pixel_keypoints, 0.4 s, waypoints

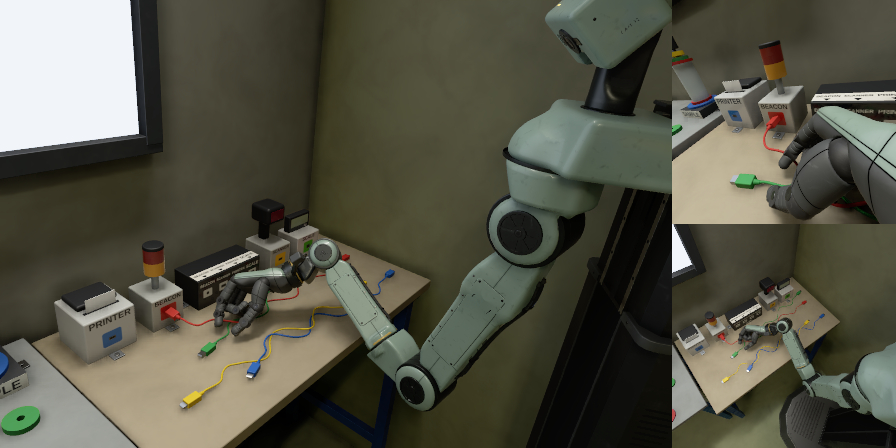R -236 220 1038, -44 83 -34, -87 -29 40, 14, tips 20 33 149, 21 79 150, 8 52 89, -14 49 80. Base. Camera 666, 10 -91 -40

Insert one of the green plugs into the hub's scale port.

R406599462382677462372670460t500502500i500499500m500500500r500500500 B500500500
